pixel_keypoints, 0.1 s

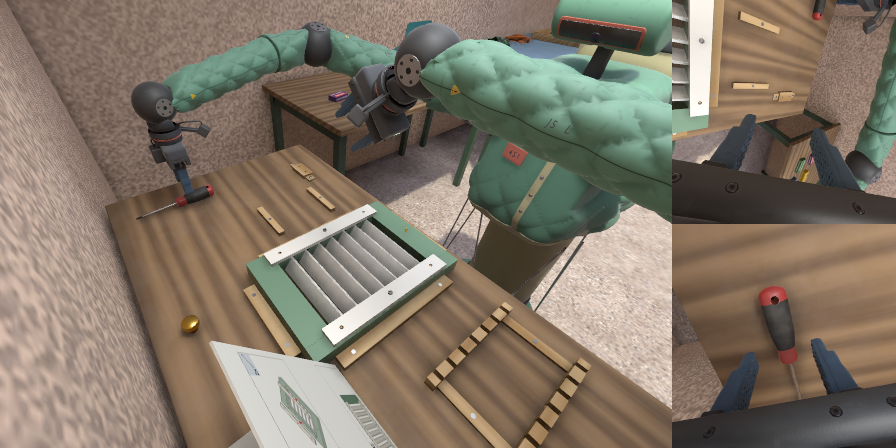R -404 -110 807, -3 75 66, 60 54 -59, 58. L 27 -182 583, -45 14 88, -41 -91 -6, 60. Camera 532, 3 -75 -67

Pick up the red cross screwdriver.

R334378506 L550310501504329501521386501
